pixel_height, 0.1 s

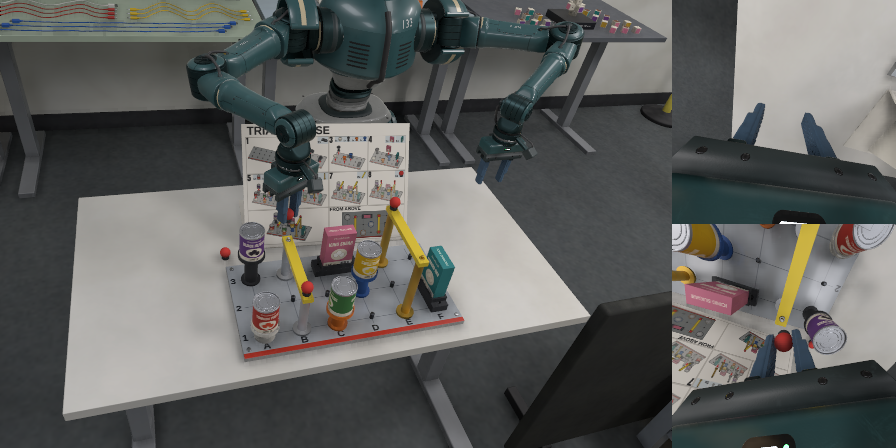R -10 737 877, 0 100 0, -68 0 -73, 23. L 515 794 1174, 0 100 1, -95 0 -31, 52. Base. Camera 934, 8 65 76, 99 -12 0

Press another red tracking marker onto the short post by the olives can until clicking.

R289223169499500500477 L488177140 B500500500
